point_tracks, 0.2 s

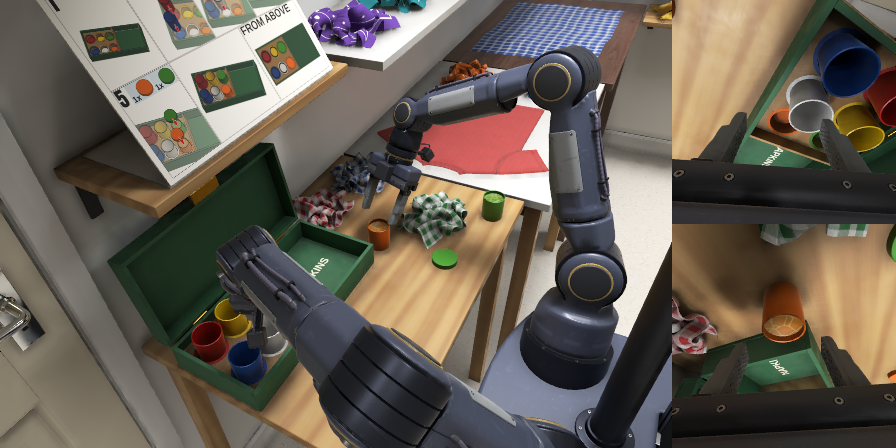R 99 -29 1133, -29 90 34, 65 44 -62, 74. L -96 166 875, 10 54 83, -99 -2 13, 75. Base. Camera 802, -8 -77 -64
0: (396.7, 160.2, 1.092)
1: (364.6, 201.5, 1.162)
2: (394.1, 219.5, 1.104)
10: (264.4, 288.8, 0.775)
11: (253.1, 317.9, 0.881)
12: (306.4, 320.1, 0.869)
base: (0.000, 0.000, 0.000)

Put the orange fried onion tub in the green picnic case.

0: (396.7, 160.2, 1.092)
1: (364.6, 201.5, 1.162)
2: (394.0, 219.6, 1.104)
10: (288.8, 296.9, 0.764)
11: (274.3, 329.5, 0.866)
12: (328.7, 333.1, 0.851)
